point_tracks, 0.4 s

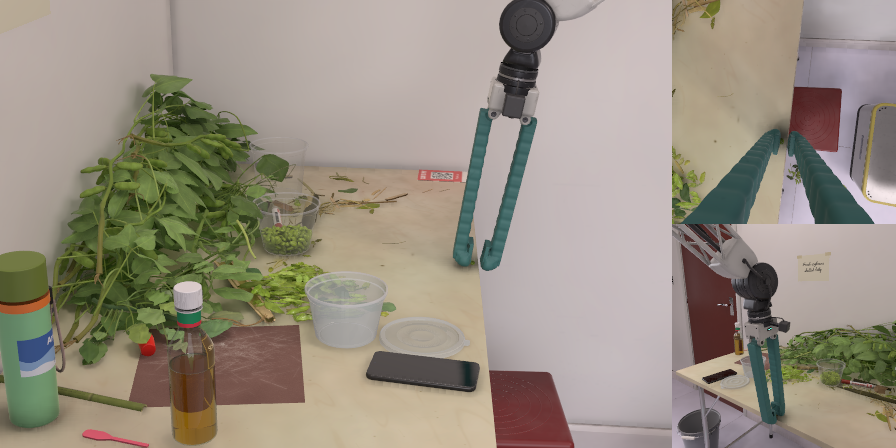R 249 51 1729, -15 92 36, 98 18 -4, 16. Camera 674, 1 -94 -35
0: (490.6, 188.5, 1.685)
1: (466.0, 250.1, 1.729)
2: (486.3, 253.8, 1.728)

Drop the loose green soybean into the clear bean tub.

0: (510.5, 196.7, 1.686)
1: (470.1, 250.9, 1.728)
2: (488.6, 259.1, 1.730)
